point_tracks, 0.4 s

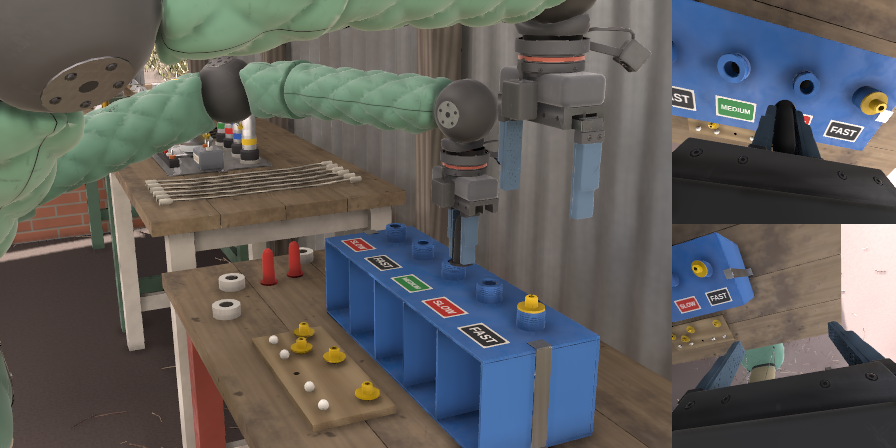R 210 -33 819, 2 96 29, 37 27 -89, 110. L 185 41 1188, 2 95 30, 37 27 -89, 22. Base. Camera 611, -2 -96 -29
0: (549.5, 70.0, 0.784)
1: (506.7, 176.2, 0.877)
2: (584.0, 205.8, 0.762)
10: (463.4, 171.6, 1.153)
11: (468.3, 255.5, 1.170)
12: (453.8, 247.0, 1.207)
base: (0.000, 0.000, 0.000)

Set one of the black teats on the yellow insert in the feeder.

0: (549.4, 70.0, 0.785)
1: (506.6, 176.2, 0.877)
2: (583.9, 205.7, 0.762)
10: (516.4, 179.7, 1.073)
11: (521.1, 269.5, 1.091)
12: (504.5, 260.5, 1.126)
